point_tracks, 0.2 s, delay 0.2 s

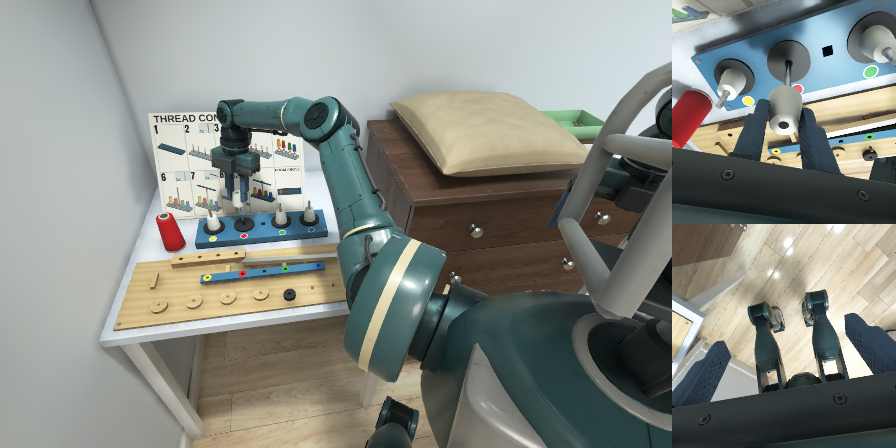R 431 14 546, -4 75 66, 87 36 -35, 110. L -258 -75 862, -11 86 50, 94 26 -23, 29. Base. Camera 1417, 4 -75 -66
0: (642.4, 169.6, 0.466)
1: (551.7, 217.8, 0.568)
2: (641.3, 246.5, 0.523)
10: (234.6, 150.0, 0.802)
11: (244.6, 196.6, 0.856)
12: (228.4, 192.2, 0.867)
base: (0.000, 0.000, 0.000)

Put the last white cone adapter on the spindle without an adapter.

0: (642.2, 169.6, 0.466)
1: (551.6, 217.8, 0.568)
2: (641.2, 246.4, 0.523)
10: (235.4, 150.6, 0.805)
11: (244.2, 196.6, 0.860)
12: (230.7, 193.1, 0.869)
